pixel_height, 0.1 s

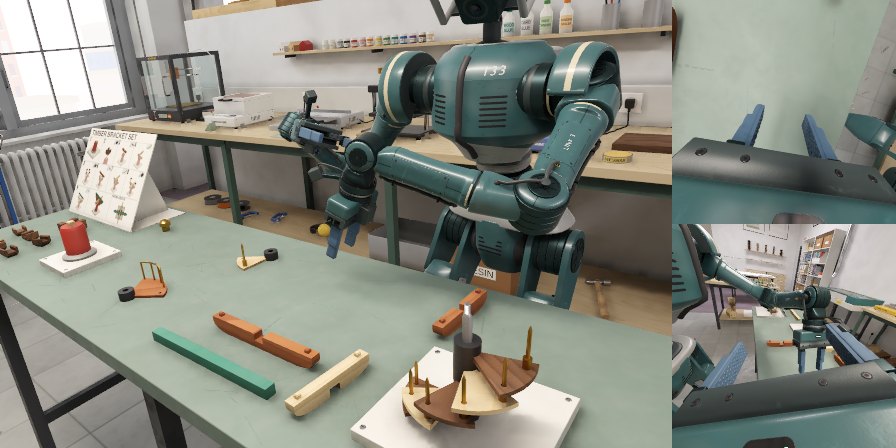R -10 223 1099, 56 7 -82, -76 -36 -55, 110. L -23 396 928, -28 94 20, 58 0 82, 54. Base. Camera 498, -3 35 94, 100 8 0

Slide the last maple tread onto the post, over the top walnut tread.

R339142275 L341244102 B504466482
